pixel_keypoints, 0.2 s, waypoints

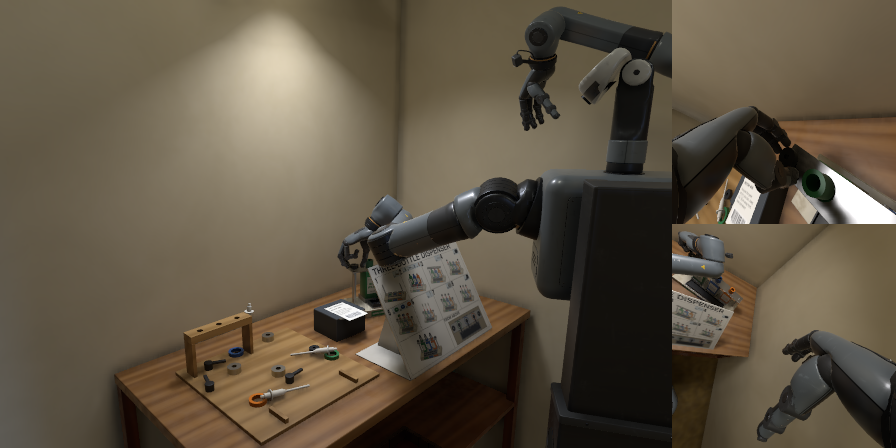R 540 -273 1221, 36 93 3, -11 1 99, 96, tips 17 -13 122, 29 106 123, 6 107 125, -18 107 121. L 64 133 1570, 0 98 22, 100 2 -6, 32, tips 17 -22 124, 26 -71 125, 6 -71 124, -13 -41 67. Base. Camera 653, -1 -97 -23

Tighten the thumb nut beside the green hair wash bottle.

R687279500t500500500i500500500m500500500r500500500 L518505500526557500508557500t500500500i500500500m500501500r500500499 B500500500
